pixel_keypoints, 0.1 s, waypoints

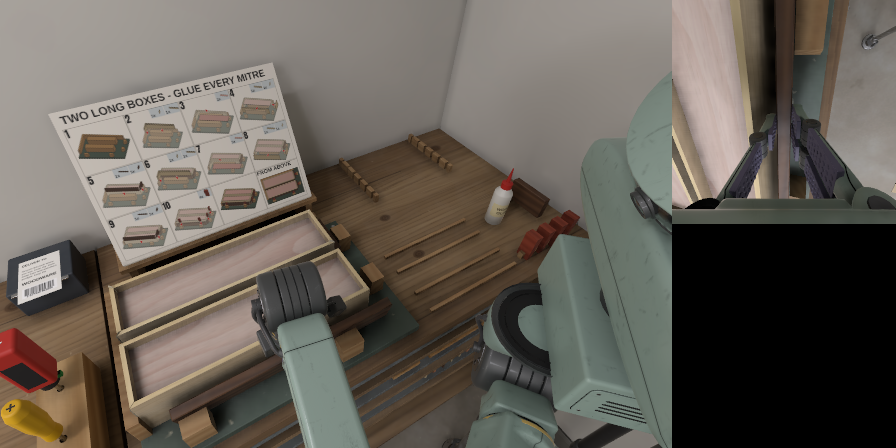R -75 216 638, -10 54 84, 49 76 -44, 18. Base. Camera 693, -1 -70 -71

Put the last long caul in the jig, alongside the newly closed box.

R431672478432695475438712486 B500500500
